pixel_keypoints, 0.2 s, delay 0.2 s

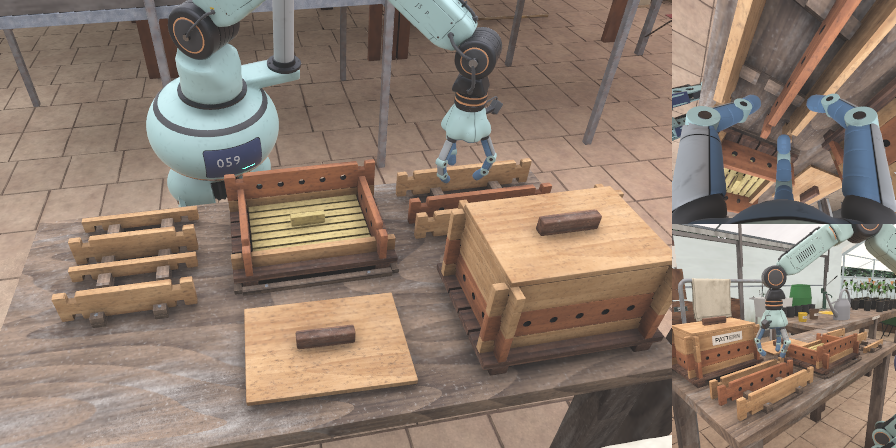R 255 -113 1141, 0 76 65, 17 64 -75, 60, tips 0 -38 147, 33 19 146, -32 19 146. Base. Camera 775, -1 -77 -64

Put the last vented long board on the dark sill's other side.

R656363518639419518654454514t500500500i500500500m500500500
